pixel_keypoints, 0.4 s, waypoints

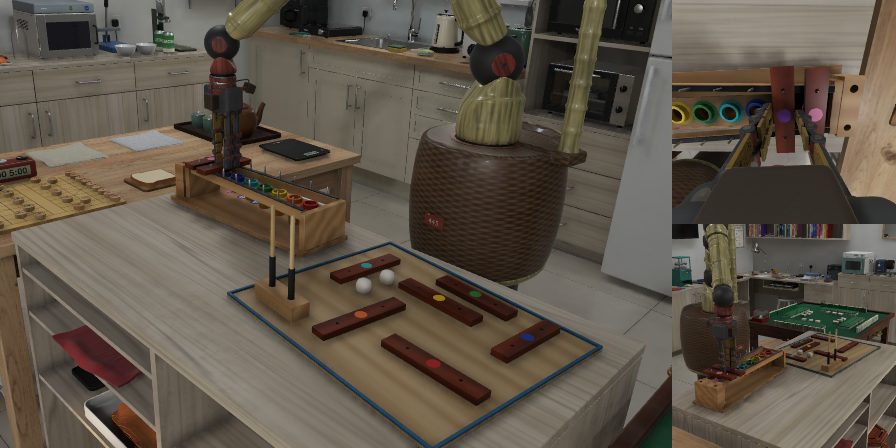R -277 -165 1611, -4 93 37, -75 -28 61, 38. Base. Camera 607, 5 -92 -38

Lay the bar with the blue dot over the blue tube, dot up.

R388323498395398499382391496
